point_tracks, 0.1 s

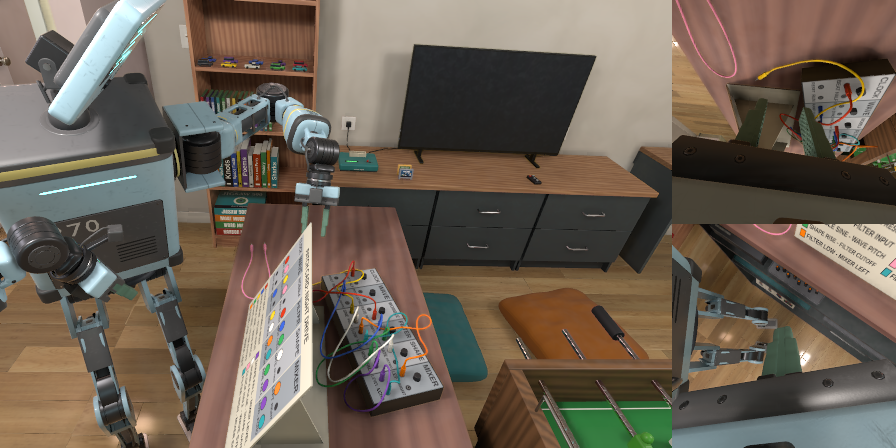R -415 137 824, 28 50 82, 77 39 -50, 0. L -59 17 1092, -11 99 13, 99 12 -6, 40. Base. Camera 781, 7 -83 -55
0: (80.8, 266.7, 0.725)
1: (125.1, 289.2, 0.829)
2: (130.3, 294.0, 0.819)
10: (317.5, 184.4, 1.076)
11: (324.1, 231.0, 1.090)
12: (301.7, 228.3, 1.093)
base: (0.000, 0.000, 0.000)

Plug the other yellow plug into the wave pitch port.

0: (80.8, 266.7, 0.725)
1: (125.0, 289.1, 0.829)
2: (130.3, 294.0, 0.818)
10: (317.6, 184.7, 1.075)
11: (324.2, 231.2, 1.089)
12: (301.8, 228.5, 1.093)
